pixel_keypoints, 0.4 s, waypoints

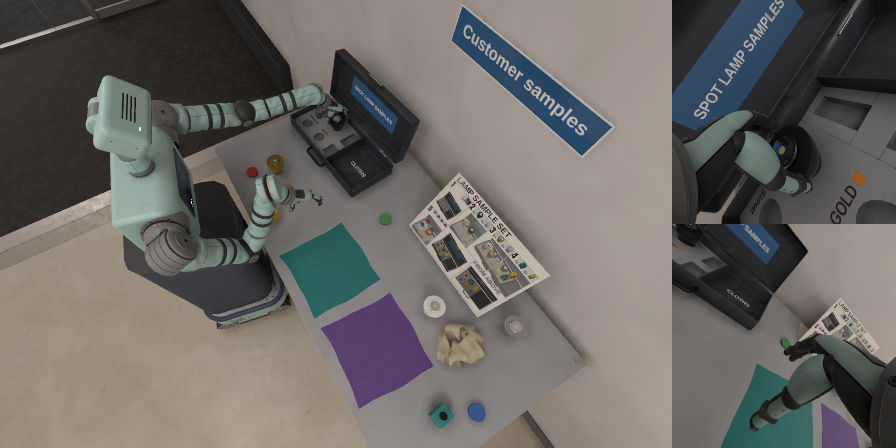R -108 -65 1147, 1 44 90, 95 -28 12, 81, tips 13 -10 103, 18 89 104, 3 90 105. L 6 -468 1487, 2 43 90, -95 29 -12, 65, tips 13 -1 104, 18 -79 105, 3 -79 105. Base. Camera 1207, -2 -44 -90

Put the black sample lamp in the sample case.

R465443500455477500482465500 L500314500489349500510341501t500504500i500495500m500495500 B500500500
